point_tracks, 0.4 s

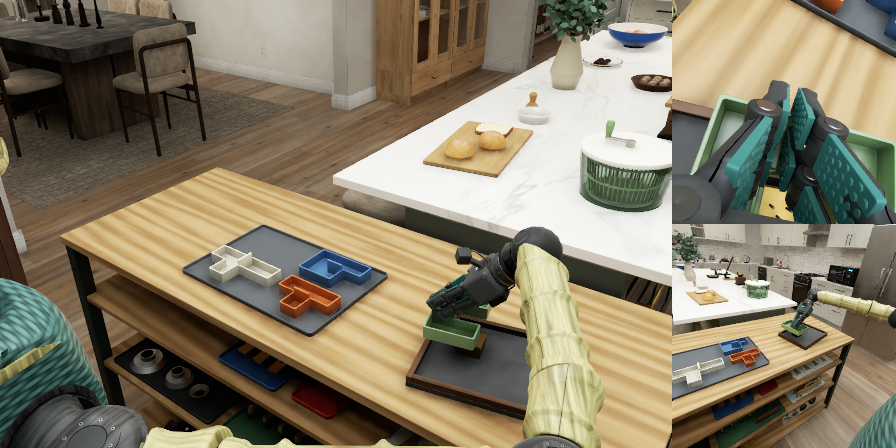R 210 161 1216, -61 49 62, 44 -44 78, 6. Camera 846, -2 -88 -47
0: (487.1, 277.7, 1.142)
1: (438.8, 307.8, 1.206)
2: (442.7, 300.7, 1.226)

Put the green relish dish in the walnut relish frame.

0: (490.2, 284.7, 1.142)
1: (442.2, 314.1, 1.207)
2: (445.2, 308.5, 1.223)
